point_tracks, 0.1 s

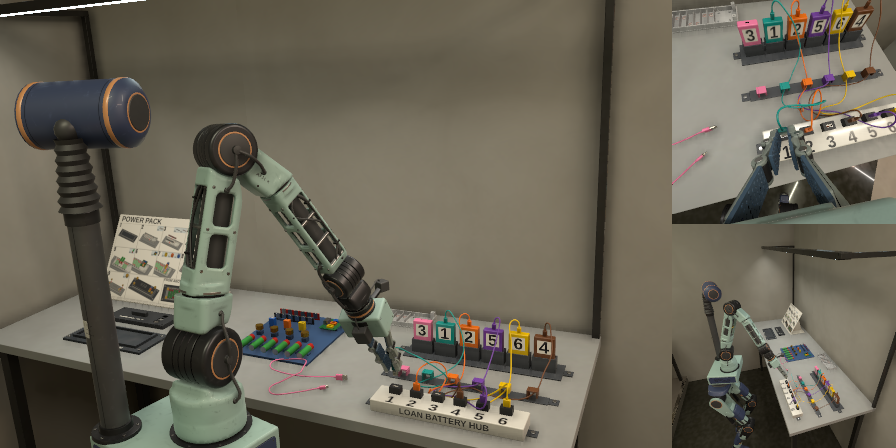R 122 307 1483, 39 72 57, 88 -9 -47, 14. Base. Camera 1644, -6 -96 -26
0: (370.6, 326.6, 1.414)
1: (382.8, 360.7, 1.491)
2: (396.8, 360.8, 1.475)
base: (0.000, 0.000, 0.000)

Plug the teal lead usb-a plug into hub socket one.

0: (370.2, 329.6, 1.413)
1: (385.2, 363.7, 1.487)
2: (393.4, 363.7, 1.477)
